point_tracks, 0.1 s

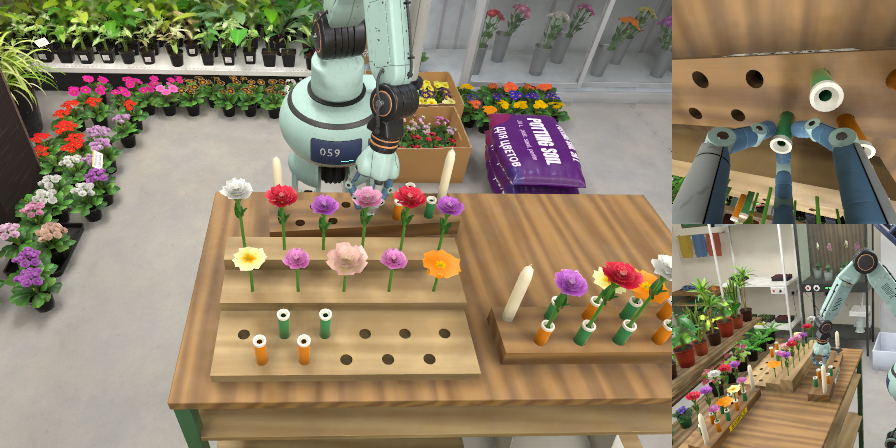R 70 -38 1127, -18 82 55, 89 37 -26, 20, tips 0 -19 145, 16 9 145, -15 8 145. Base. Camera 820, 3 -73 -69
0: (378.3, 159.2, 1.061)
1: (358.1, 203.1, 1.132)
2: (374.2, 209.6, 1.122)
3: (0.000, -0.019, 0.145)
4: (0.016, 0.009, 0.145)
5: (-0.015, 0.008, 0.145)
base: (0.000, 0.000, 0.000)

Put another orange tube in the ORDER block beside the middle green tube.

0: (379.7, 146.6, 1.039)
1: (357.6, 191.7, 1.111)
2: (377.0, 199.3, 1.098)
3: (0.000, -0.023, 0.145)
4: (0.019, 0.011, 0.145)
5: (-0.018, 0.010, 0.145)
